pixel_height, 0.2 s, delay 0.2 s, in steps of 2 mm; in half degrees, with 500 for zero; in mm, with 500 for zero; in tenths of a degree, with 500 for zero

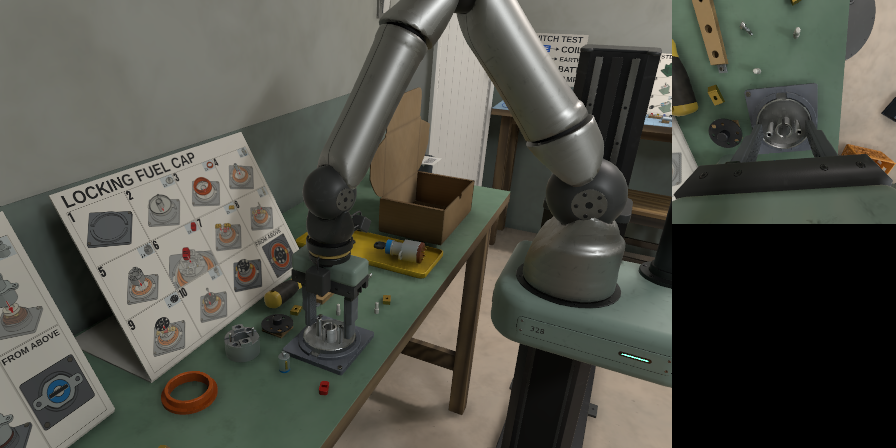R -6 487 707, 0 100 0, 87 0 -50, 60. Base. Camera 1327, 0 40 91, 100 -1 0

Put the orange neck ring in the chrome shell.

R329318424500500500500 B500500500
